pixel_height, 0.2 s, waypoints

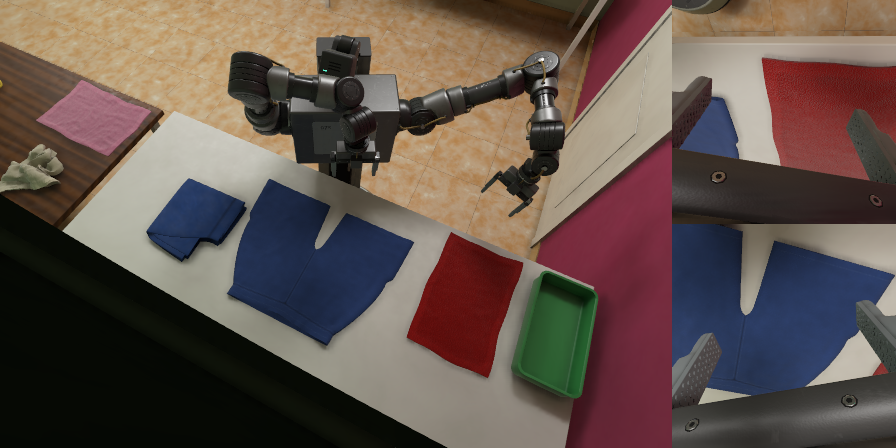R 63 935 659, 0 100 0, 100 0 2, 110. L 562 1078 640, -32 94 -13, 70 14 -70, 110. Base. Camera 1272, 1 89 45, 100 -1 0

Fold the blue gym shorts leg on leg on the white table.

R353171337 L493202174485530508500 B500500500
